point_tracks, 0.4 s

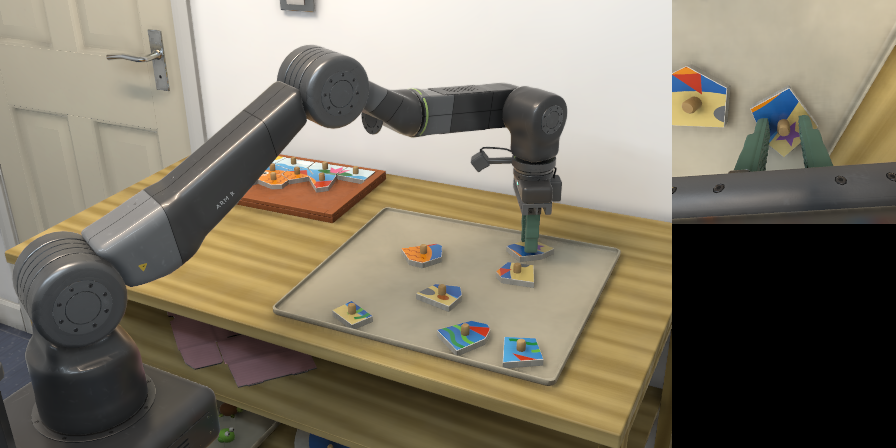R 328 27 1404, 5 90 44, 6 -44 89, 28. Base. Camera 683, -5 -90 -44
0: (532.0, 173.7, 1.352)
1: (530.5, 245.6, 1.383)
2: (526.3, 232.5, 1.426)
base: (0.000, 0.000, 0.000)

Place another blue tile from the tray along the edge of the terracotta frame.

0: (532.0, 173.8, 1.352)
1: (529.6, 242.7, 1.392)
2: (527.2, 235.3, 1.417)
